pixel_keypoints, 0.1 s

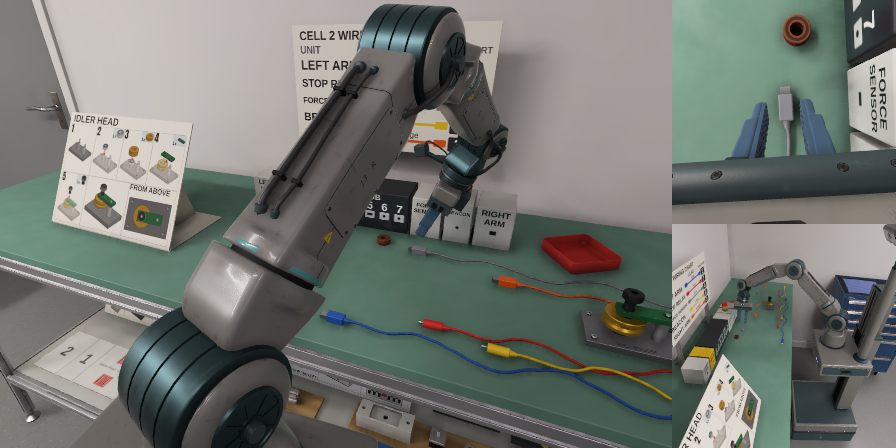R 189 6 846, -36 75 56, 38 -43 82, 29. Base. Camera 468, -2 -89 -46

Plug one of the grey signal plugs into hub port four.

R614438502
